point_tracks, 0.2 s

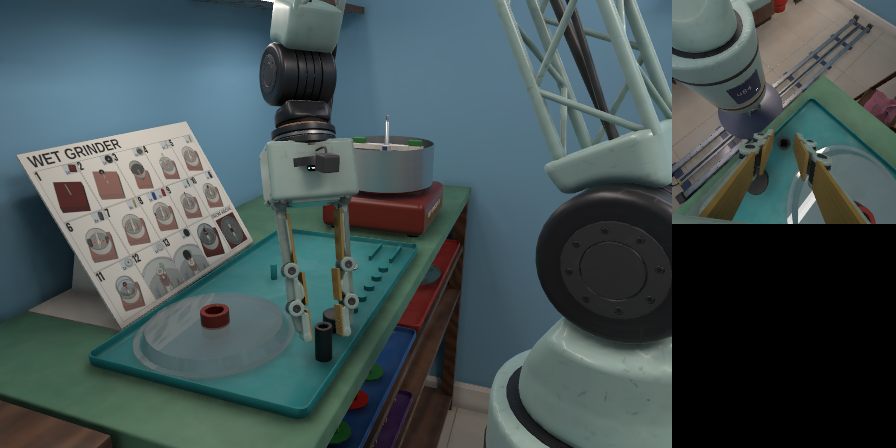R -17 130 716, 11 99 -6, -96 9 -27, 40. Base. Camera 408, 0 -95 -31
0: (313.0, 231.0, 0.723)
1: (343.4, 315.8, 0.724)
2: (301.0, 321.8, 0.708)
base: (0.000, 0.000, 0.000)

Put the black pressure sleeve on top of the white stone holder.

0: (312.9, 233.5, 0.724)
1: (342.9, 318.3, 0.725)
2: (300.5, 324.3, 0.710)
